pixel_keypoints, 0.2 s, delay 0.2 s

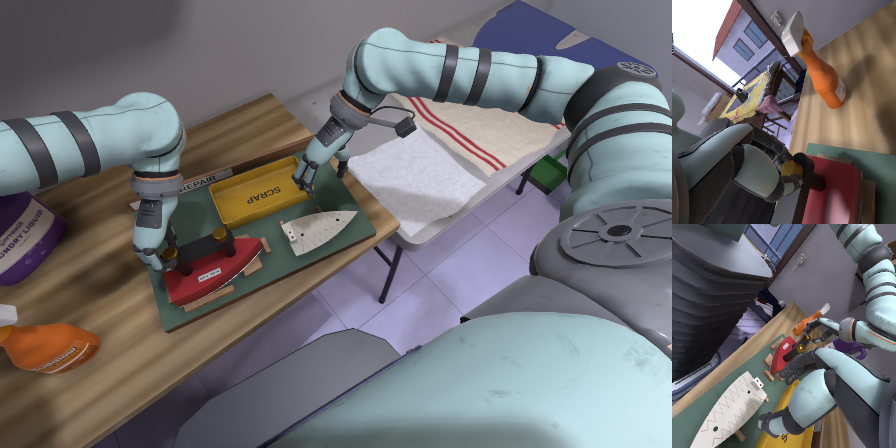R -19 -75 557, -3 51 86, -84 46 -30, 51, tips 13 8 104, 18 71 105, 4 71 105. L -272 47 524, -3 52 86, 11 -85 52, 15, tips 14 -25 104, 18 -54 105, 3 -52 105. Base. Camera 620, 3 -51 -86

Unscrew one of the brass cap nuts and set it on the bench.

R487355500t500500500i500500500m500500500 L296483499331536490337549510t500482494i499514495m501505498 B500500500
